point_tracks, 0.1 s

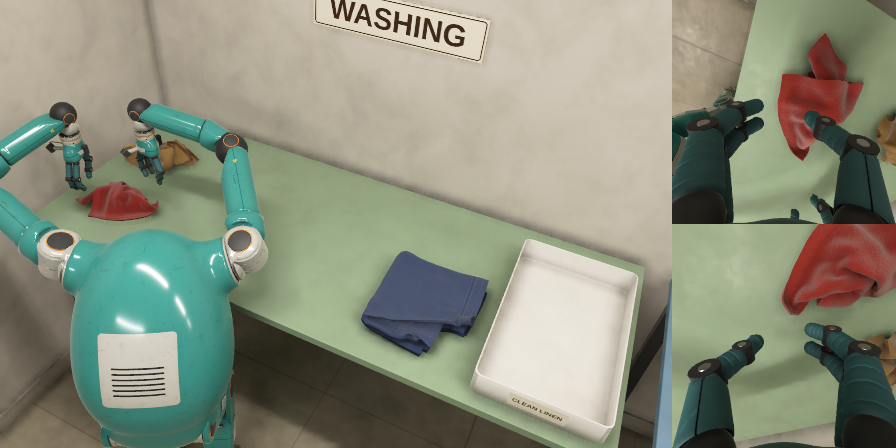R -578 -154 1884, -3 75 66, -69 -49 53, 45, tips 0 -32 146, 12 31 147, -12 31 146. L -787 -137 1858, -2 75 66, 12 -65 75, 45, tips 0 32 146, 12 -30 146, -12 -31 147. Base. Camera 1297, 3 -75 -66
0: (146.1, 142.7, 1.805)
1: (158.3, 179.2, 1.867)
2: (147.4, 170.0, 1.901)
3: (0.000, -0.032, 0.146)
4: (0.012, 0.031, 0.147)
5: (-0.012, 0.031, 0.146)
10: (73.0, 147.0, 1.779)
11: (87.7, 173.0, 1.883)
12: (78.7, 185.4, 1.834)
13: (0.000, 0.032, 0.146)
14: (0.012, -0.030, 0.146)
15: (-0.012, -0.031, 0.147)
base: (0.000, 0.000, 0.000)

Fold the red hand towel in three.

0: (146.6, 146.5, 1.815)
1: (158.6, 181.7, 1.880)
2: (147.9, 174.4, 1.907)
3: (0.000, -0.027, 0.146)
4: (0.012, 0.026, 0.147)
5: (-0.012, 0.026, 0.146)
10: (75.5, 151.3, 1.796)
11: (89.6, 177.7, 1.896)
12: (81.4, 188.4, 1.854)
13: (0.000, 0.027, 0.146)
14: (0.012, -0.025, 0.146)
15: (-0.012, -0.026, 0.147)
